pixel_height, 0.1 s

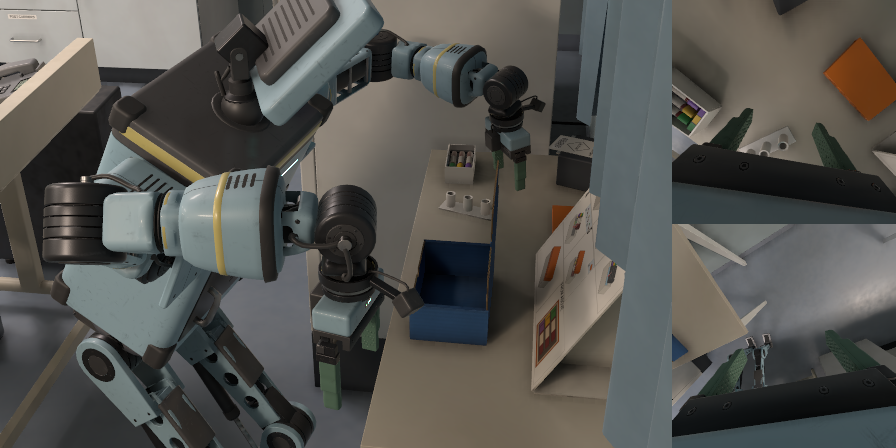R -11 782 962, 0 100 0, -40 0 -92, 110. L 329 1003 1867, 10 99 9, 35 5 -94, 83. Base. Camera 1085, -2 51 86, 100 4 0

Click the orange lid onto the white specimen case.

L523186067492459490500 B500500500
